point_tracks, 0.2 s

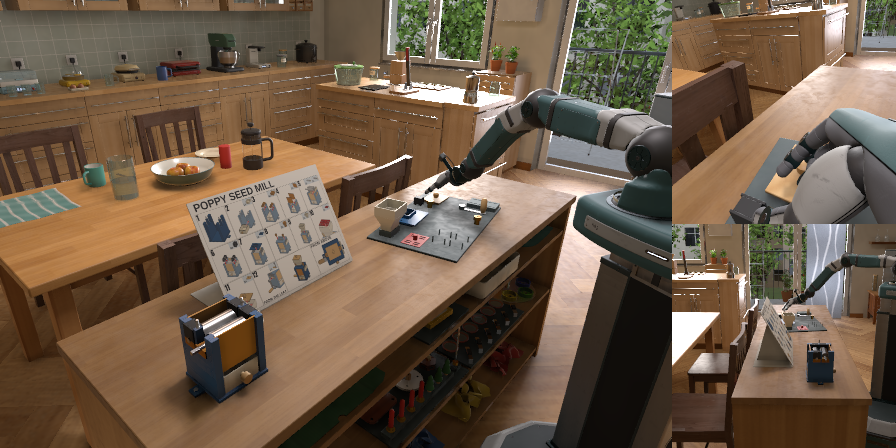R 346 -128 1727, -66 49 56, 47 -32 83, 21, tips 15 22 124, 15 72 125, 6 43 74. Base. Camera 1474, 1 -91 -42
0: (455.8, 169.9, 1.660)
1: (427.7, 189.5, 1.710)
2: (431.0, 186.7, 1.744)
3: (0.015, 0.022, 0.124)
4: (0.015, 0.072, 0.125)
5: (0.006, 0.043, 0.074)
base: (0.000, 0.000, 0.000)

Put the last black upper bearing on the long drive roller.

0: (449.9, 174.3, 1.675)
1: (422.3, 194.0, 1.724)
2: (425.5, 191.1, 1.758)
3: (0.015, 0.021, 0.124)
5: (0.006, 0.043, 0.073)
base: (0.000, 0.000, -0.001)
